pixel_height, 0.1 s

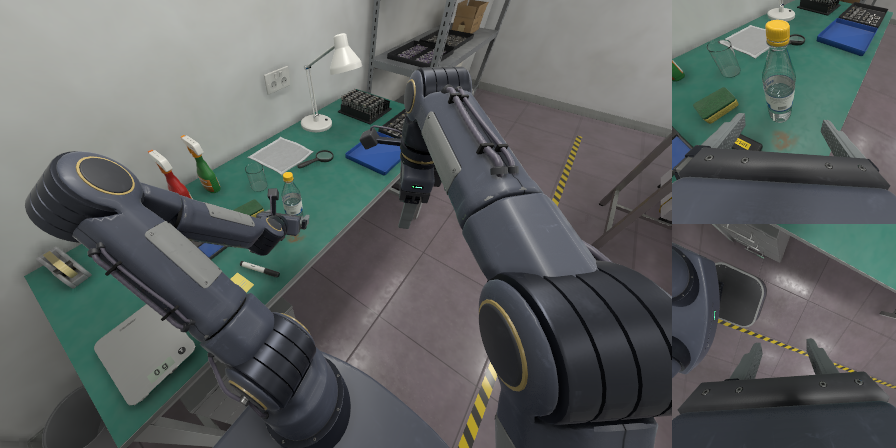R 139 384 373, 0 100 0, 18 0 98, 64. L -149 606 559, 7 58 81, 99 6 -12, 110. Camera 744, 0 75 66, 100 0 0

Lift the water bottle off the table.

R394205349500518500500 L287213119514492495500
